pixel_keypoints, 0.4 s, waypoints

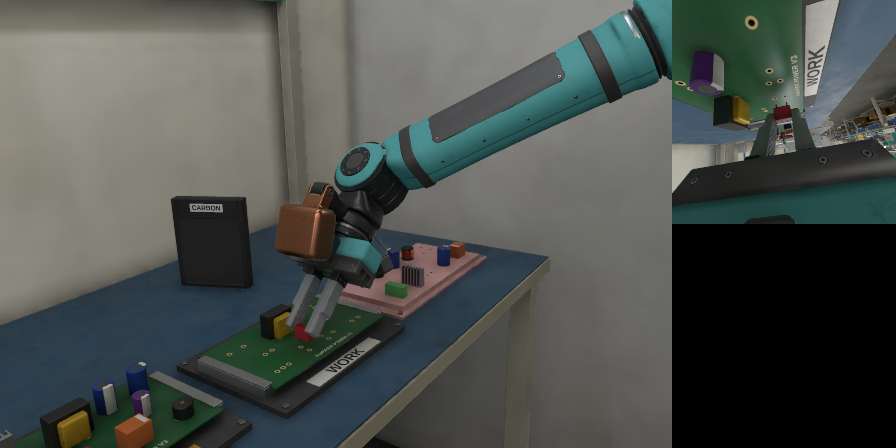R -40 127 755, -41 85 -34, 79 14 -59, 22. Camera 391, -4 -96 -28

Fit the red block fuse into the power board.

R506541506459656504479666509
